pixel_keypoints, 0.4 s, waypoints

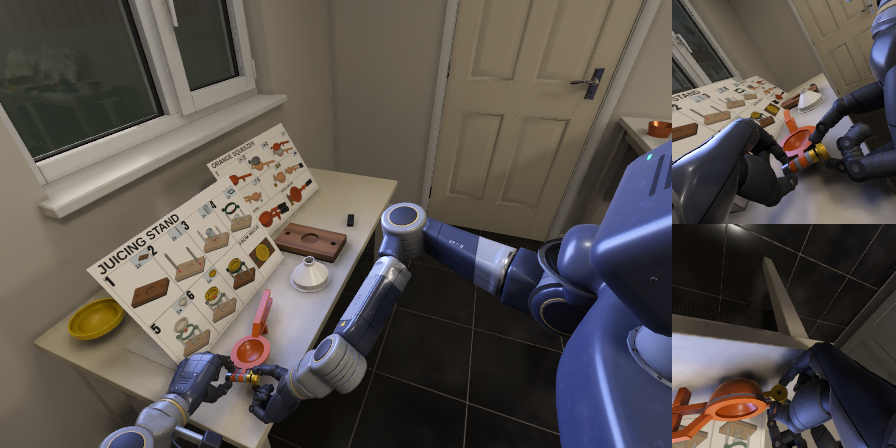R -157 314 664, -81 -8 58, -1 99 11, 10, tips 15 28 124, 15 64 125, 7 43 74, -10 40 65, -22 40 59. L -217 308 668, 22 43 88, -7 90 -43, 5, tips 16 -33 124, 16 -59 125, 7 -45 63, -10 -43 56, -22 -42 51. Base. Camera 671, -3 -82 -57

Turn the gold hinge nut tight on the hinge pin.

R467739508423723510421739494t502519494i503482494m500500495r500500495l501501496 L357723500391732502394718498t503472488i506528486m500500500r500500500l500500500
